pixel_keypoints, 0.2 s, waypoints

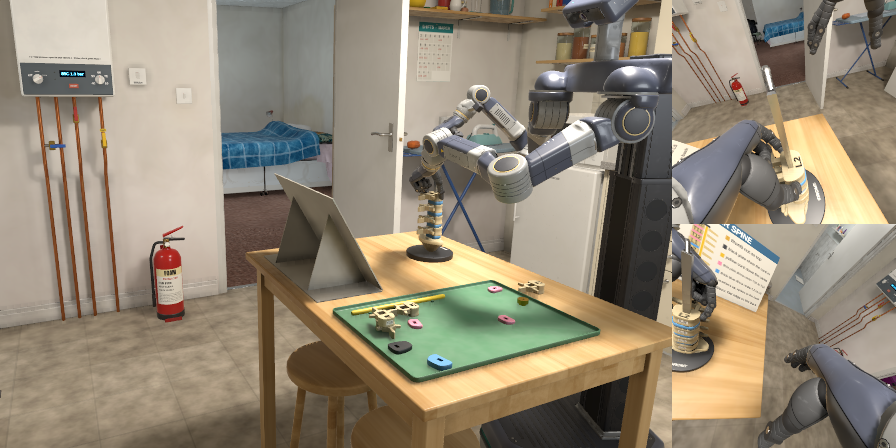R 377 -242 1939, -1 97 24, -100 0 -5, 96, tips 15 -12 123, 21 106 124, 4 106 125, -13 107 122, -28 104 102. L 307 -94 1740, 36 81 47, 57 20 -79, 27, tips 16 -17 124, 16 -74 125, 6 -45 63, -10 -43 56, -22 -41 51. Base. Camera 1275, 1 -97 -25

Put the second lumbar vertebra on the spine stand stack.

R608344500622396500589396500 L585405500602456498589451502t500502500i500498500m500500500r500500500l500500500
